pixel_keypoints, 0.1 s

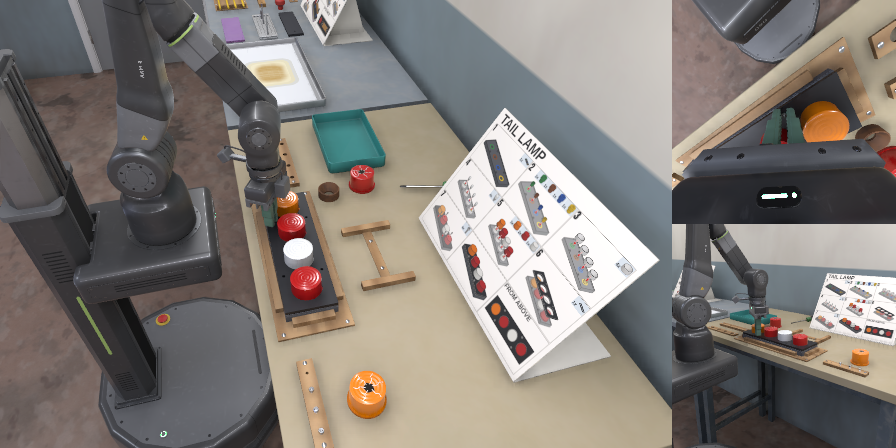R -140 -12 1049, 0 73 69, 28 -66 70, 8. Base. Camera 760, 0 -73 -69

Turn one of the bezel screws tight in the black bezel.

R430424500431494504439487496 B500500500
